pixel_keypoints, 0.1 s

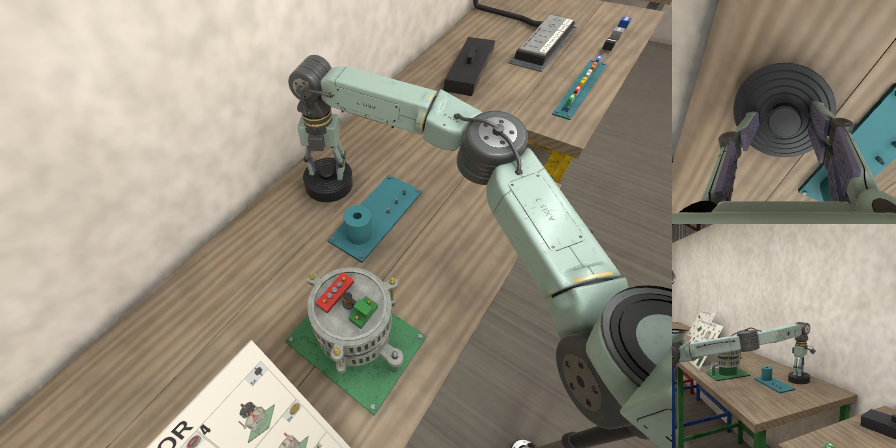R -25 -137 920, 10 60 79, 98 7 -18, 60. Base. Camera 700, -10 -60 -79

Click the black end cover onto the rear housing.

R483359500482416496497417504 B500500500
